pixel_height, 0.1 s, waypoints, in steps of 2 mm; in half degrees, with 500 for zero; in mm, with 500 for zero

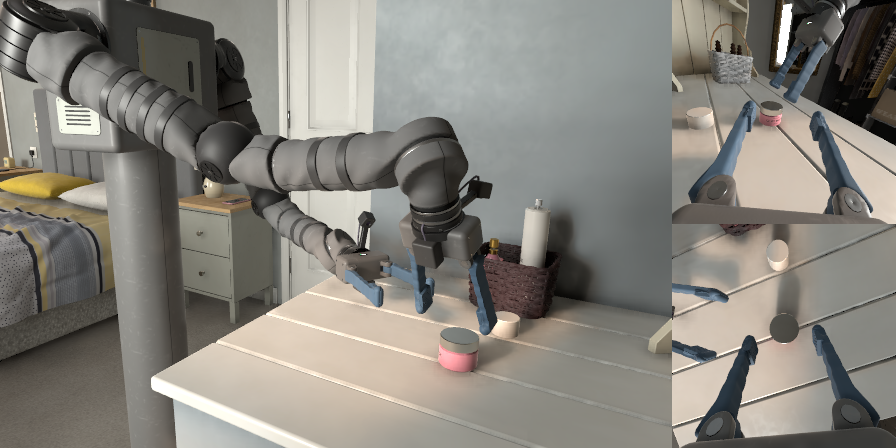R 176 287 664, 27 91 30, 75 0 -66, 88. L 116 302 779, 43 0 -90, -90 0 -43, 87. Camera 1120, 0 23 97, 100 -1 0

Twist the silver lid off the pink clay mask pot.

R458324403499499499492 L401289409
